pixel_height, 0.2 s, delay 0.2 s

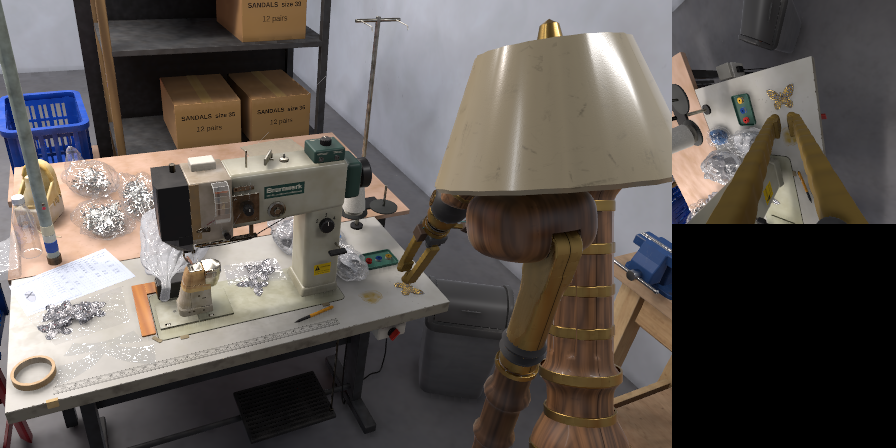R 268 957 1286, -15 92 37, 32 40 -86, 14. Camera 1061, 4 53 84, 100 -7 0

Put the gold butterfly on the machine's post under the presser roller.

R410268104501502499500
